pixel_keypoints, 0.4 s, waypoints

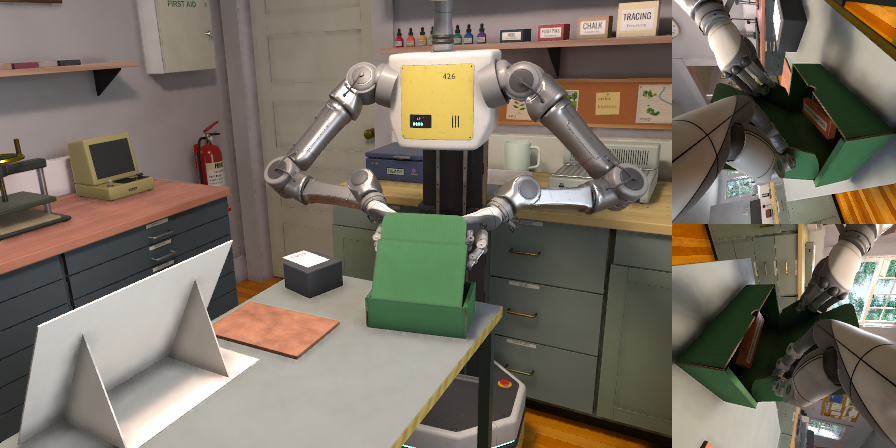R 118 81 1411, -29 82 -49, 89 3 -46, 0, tips 17 42 133, 25 57 135, 6 58 134, -11 58 130. L 294 92 1342, -23 82 -52, 96 10 -28, 0, tips 17 -43 133, 18 -55 135, 7 -48 67, -11 -47 60. Base. Camera 637, -5 -95 -30

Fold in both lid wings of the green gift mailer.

R559488500543548501552549499t500498500i500504500m500504500r500505500 L632495500631560500622558500t503465481i509541472m500500501r500500500 B500500500
